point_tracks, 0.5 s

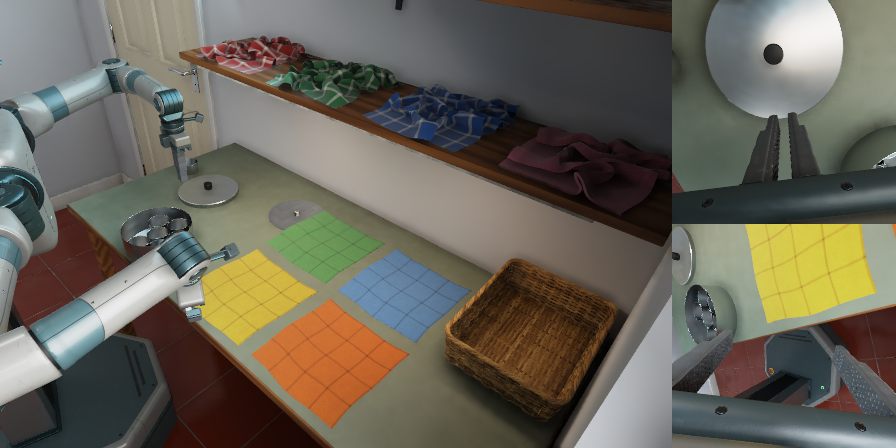R -319 136 995, -25 31 92, 25 94 -25, 128. L -514 -158 1527, -3 81 58, 63 47 -62, 12. Base. Camera 1647, 4 -81 -58
0: (186.2, 274.1, 0.885)
1: (183.3, 253.1, 1.013)
2: (194.7, 318.9, 0.976)
10: (175.6, 143.0, 1.457)
11: (183.7, 177.8, 1.517)
12: (179.7, 173.9, 1.537)
base: (0.000, 0.000, 0.000)

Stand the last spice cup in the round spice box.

0: (186.2, 274.0, 0.885)
1: (183.4, 253.1, 1.013)
2: (194.7, 318.9, 0.977)
10: (178.7, 130.8, 1.548)
11: (185.8, 164.1, 1.607)
12: (182.9, 160.4, 1.628)
